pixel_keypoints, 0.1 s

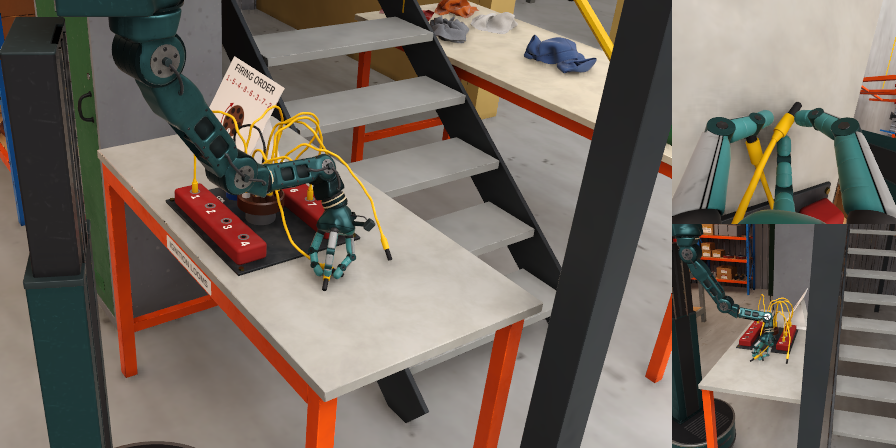R -18 112 1944, -17 98 -11, -87 -20 -46, 30, tips 0 -23 153, 20 12 152, -20 12 153. Base. Camera 1952, 6 -87 -50

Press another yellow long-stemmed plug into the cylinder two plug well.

R500495500500571499483567501t500503500i499499501m503498500 B500500500
